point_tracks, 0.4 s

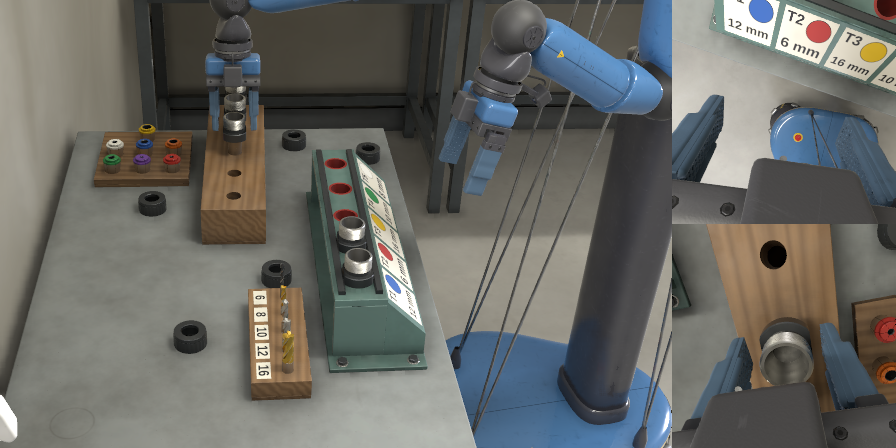R -185 -185 1761, -2 92 39, -100 2 -8, 58. L 187 -80 1429, -30 86 42, -25 -49 83, 94. Base. Camera 947, 4 -84 -54
0: (231.9, 56.4, 1.713)
1: (255.0, 121.2, 1.764)
2: (212.1, 121.5, 1.757)
10: (490.7, 94.9, 1.379)
11: (447.9, 152.3, 1.477)
12: (475.3, 186.8, 1.382)
base: (0.000, 0.000, 0.000)

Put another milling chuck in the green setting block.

0: (232.5, 61.7, 1.719)
1: (255.0, 126.4, 1.769)
2: (212.2, 126.3, 1.763)
10: (490.8, 95.0, 1.379)
11: (448.1, 152.4, 1.477)
12: (475.4, 186.9, 1.382)
